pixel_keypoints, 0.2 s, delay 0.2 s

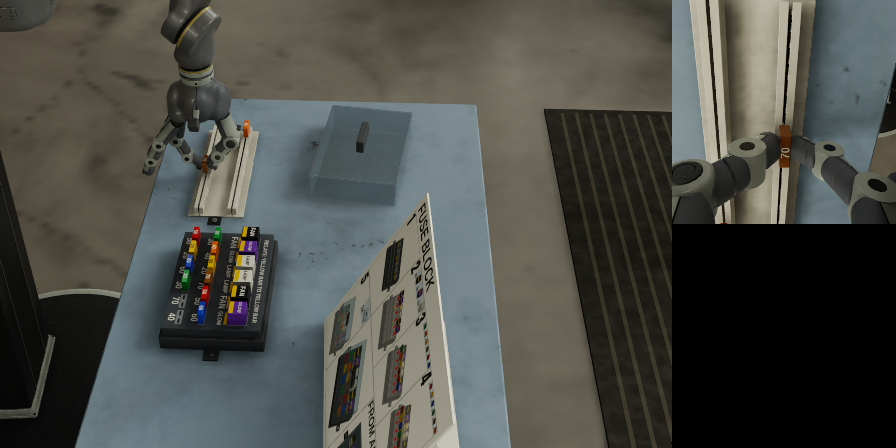R -243 -121 1912, 0 77 64, -100 -3 4, 2, tips 0 -13 175, 30 101 173, 0 12 177, -30 102 174. Camera 2027, 0 -77 -64

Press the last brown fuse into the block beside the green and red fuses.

R360284476370368477362368476t500520489i500493502m500467481r500506496
